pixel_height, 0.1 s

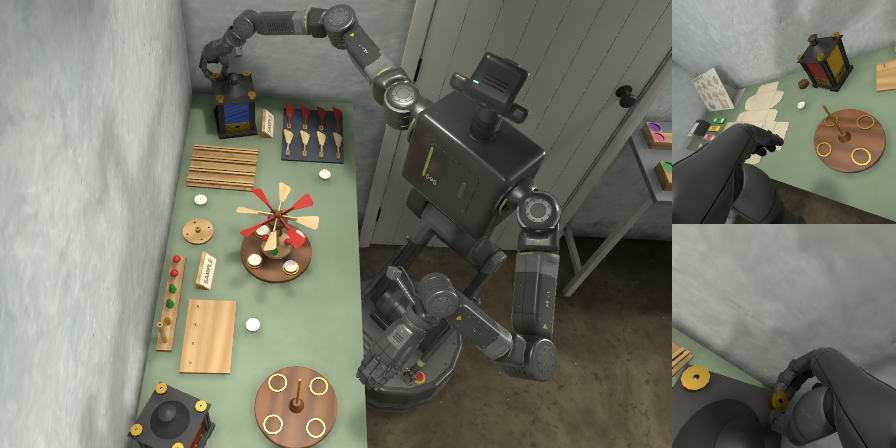R -255 1344 1510, 1 100 -1, -100 1 1, 18, tips 15 31 124, 24 64 125, 6 63 125, -10 40 65, -22 39 59. L 224 1234 514, 0 100 0, 74 0 67, 96, tips 15 12 123, 21 -106 124, 4 -106 125, -13 -107 122, -28 -104 102. Base. Camera 1521, 8 81 57, 99 -10 0

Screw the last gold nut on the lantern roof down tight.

R215074179500532501483t502520493i498490497m500492497r500500498l501500497 L380358287 B500500500
